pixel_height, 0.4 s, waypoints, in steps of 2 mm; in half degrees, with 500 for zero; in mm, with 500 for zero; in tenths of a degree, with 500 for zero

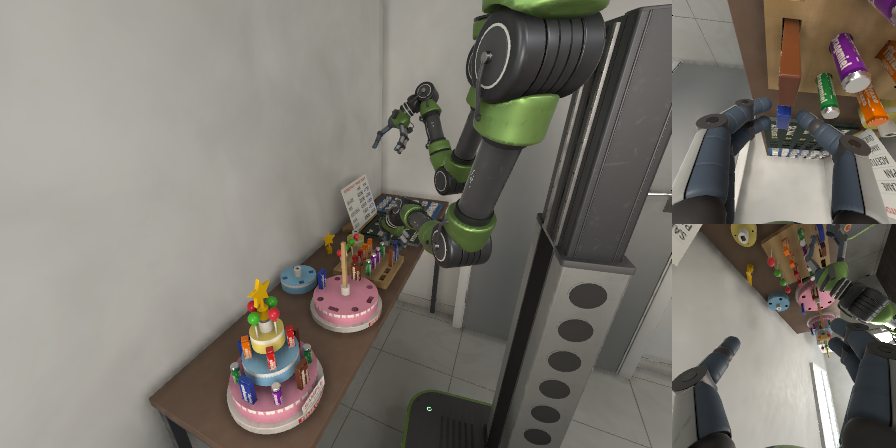R 184 251 1221, -47 79 -40, 65 0 -76, 100, tips 0 -59 146, 12 58 147, -12 58 147. L 204 596 1075, 24 87 44, -88 0 48, 27, tips 0 22 146, 12 -22 147, -12 -22 147. Base. Camera 1514, -2 42 91, 100 5 0

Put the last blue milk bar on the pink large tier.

R386146631500500500501t500499500i500500500m500500500 L394243457500500500493t500495500i500506500m500506500 B500500500
